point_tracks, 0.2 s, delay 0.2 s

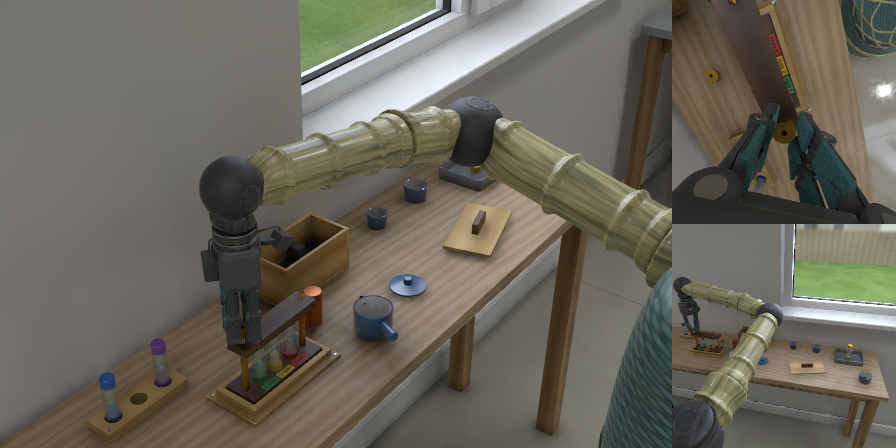R -139 148 1389, 1 85 52, 25 51 -82, 23. Camera 1001, -1 -85 -52
0: (235.8, 255.6, 1.326)
1: (238.4, 314.9, 1.406)
2: (243.4, 332.1, 1.371)

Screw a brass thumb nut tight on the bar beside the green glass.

0: (236.6, 260.8, 1.331)
1: (239.4, 320.5, 1.410)
2: (243.8, 335.8, 1.378)
